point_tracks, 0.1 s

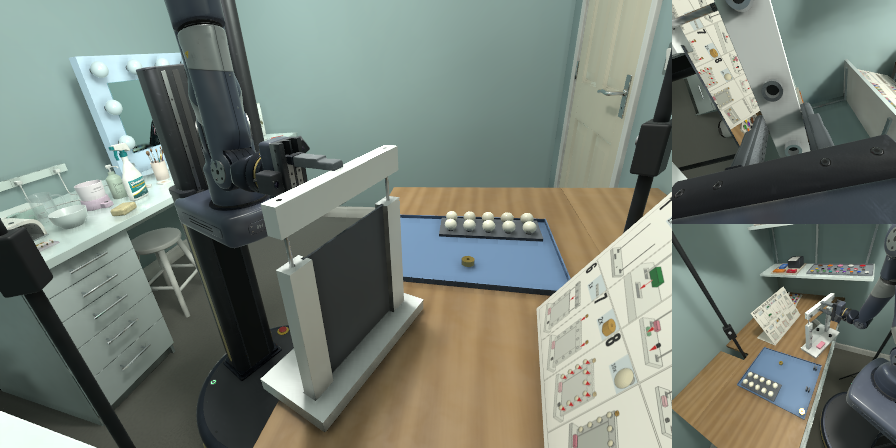R -3 -57 477, 78 18 -60, -12 -90 -43, 40. Base. Camera 454, -12 -90 -43
0: (274.6, 173.2, 0.549)
1: (335.7, 201.5, 0.490)
2: (330.4, 160.5, 0.464)
base: (0.000, 0.000, 0.000)

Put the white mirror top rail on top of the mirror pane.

0: (276.9, 184.3, 0.557)
1: (335.9, 200.6, 0.489)
2: (334.1, 187.3, 0.480)
